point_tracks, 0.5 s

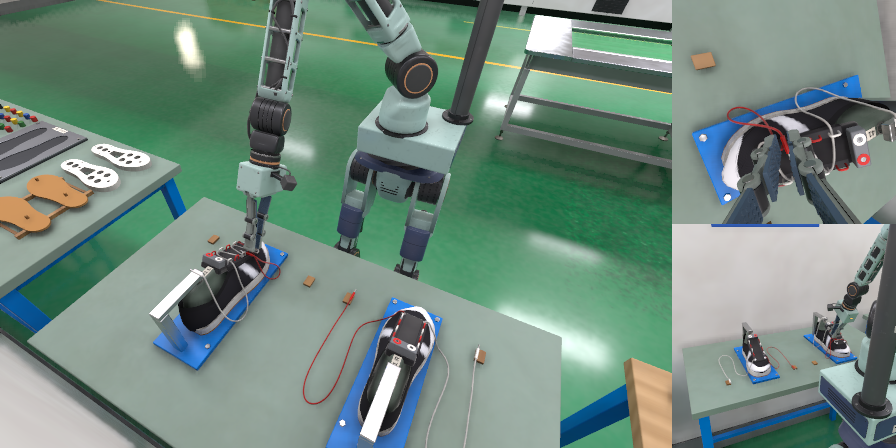R -191 39 764, -21 92 34, -40 23 -89, 12. Base. Camera 698, 2 -71 -71
0: (259.5, 190.5, 0.723)
1: (256.7, 238.0, 0.778)
2: (248.1, 241.8, 0.750)
base: (0.000, 0.000, 0.000)

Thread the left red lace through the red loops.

0: (263.0, 193.0, 0.722)
1: (260.0, 240.3, 0.777)
2: (251.5, 244.3, 0.749)
